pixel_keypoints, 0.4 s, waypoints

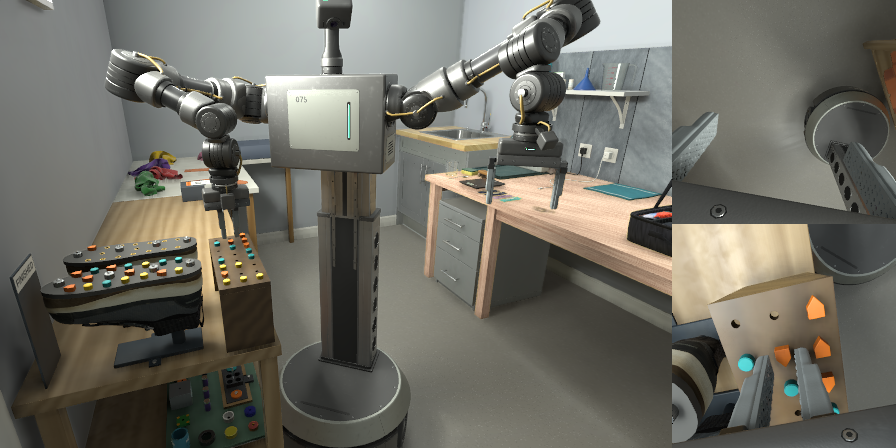R -277 23 1060, 2 94 34, 93 -14 33, 20. L 376 -49 825, 1 94 34, -95 -10 31, 110. Base. Camera 569, -1 -94 -34

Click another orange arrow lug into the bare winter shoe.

R390454506386522506402518506 L692374500 B500500500
